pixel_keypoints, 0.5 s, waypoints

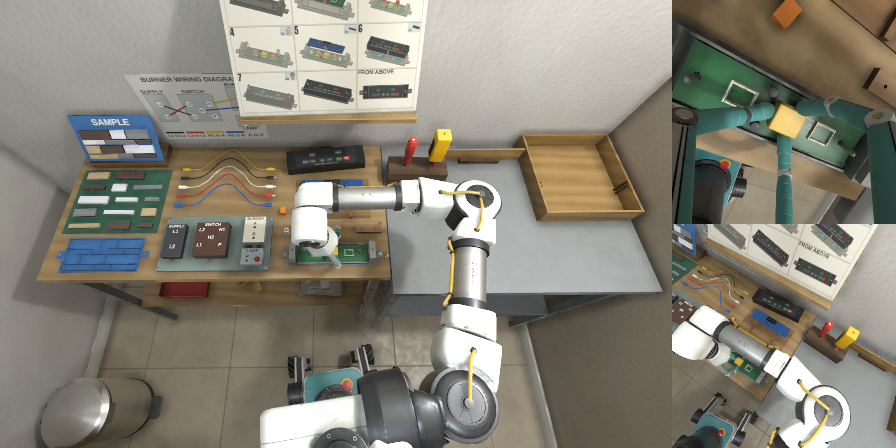R -14 84 993, 15 26 95, 99 -6 -14, 26, tips 0 -17 197, 18 10 199, -18 10 198. Camera 955, 0 -44 -90

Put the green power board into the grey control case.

R487528500485540501503539499t500496500i503502500m497502500
